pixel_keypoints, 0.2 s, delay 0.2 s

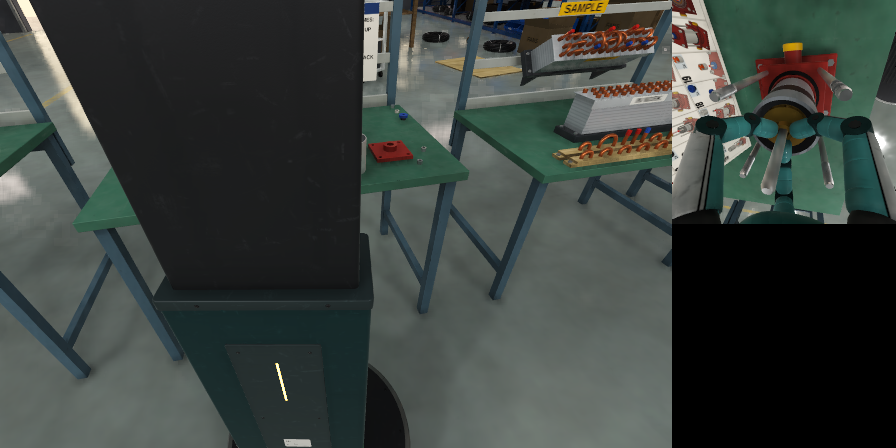R -193 -340 1049, 1 68 73, -39 68 -62, 15, tips 0 -17 136, 14 8 135, -12 7 137. Base. Camera 1328, -3 -79 -62

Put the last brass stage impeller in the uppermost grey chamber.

R432284503442335506434345500t500498500i502501500m499501500 B500500500
